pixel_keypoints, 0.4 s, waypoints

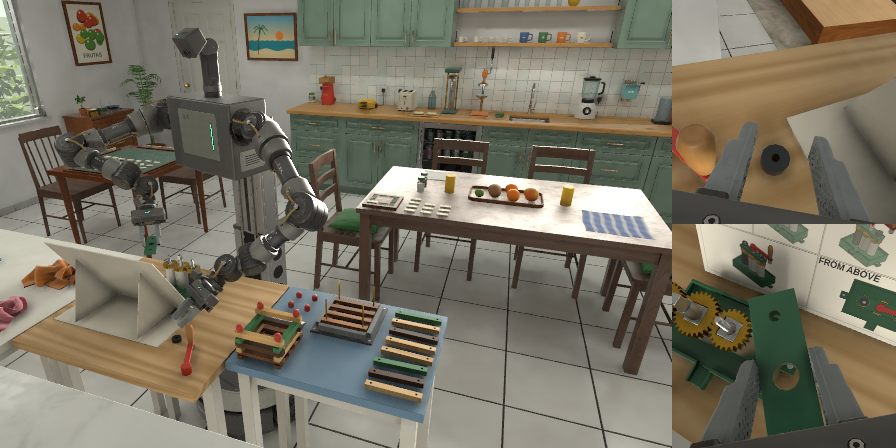R -665 66 1627, 18 96 -22, -96 12 -26, 40. L -471 286 1360, -66 71 -23, -60 -32 73, 41. Base. Camera 880, -1 -92 -40

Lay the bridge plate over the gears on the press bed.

R314470467328515474323517476 L372595500340632500347647500 B500500500
